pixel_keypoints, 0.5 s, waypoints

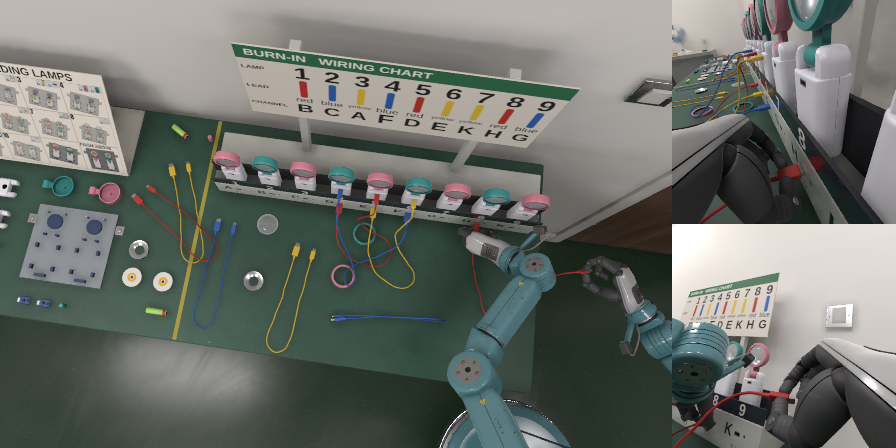R 566 101 1226, -73 -35 59, 0 -87 -50, 0, tips 18 35 106, 19 54 108, 7 44 68. L 354 15 1362, 5 -34 94, 99 13 0, 4, tips 16 -33 106, 18 -60 109, 6 -45 63. Base. Camera 1357, 1 -24 -97

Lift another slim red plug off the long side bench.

R799596501742569501744558501t500502500i500498499m500500500 L648530501641504501635502501t505481489i505521486m500500500 B500500500
